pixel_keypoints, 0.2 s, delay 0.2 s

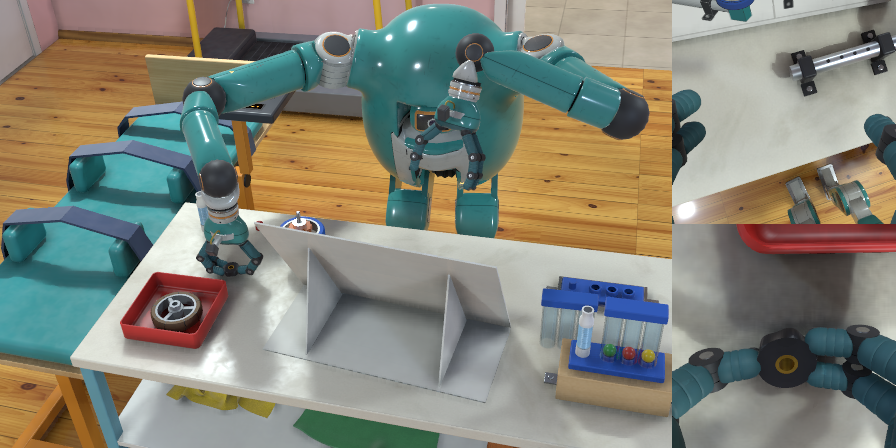R -213 101 1786, 4 80 60, -97 -11 21, 24, tips 0 -21 128, 12 20 130, -12 20 130. L 206 -99 1676, -23 95 21, -80 -31 51, 108, tips 0 63 145, 12 -62 147, -12 -62 146. Base. Camera 1128, -8 -80 -59

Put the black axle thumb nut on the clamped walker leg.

R386450471400521476385525468t500517491i500484493m500484493 L621332500576408501635437499t500500500i500499500m500500500
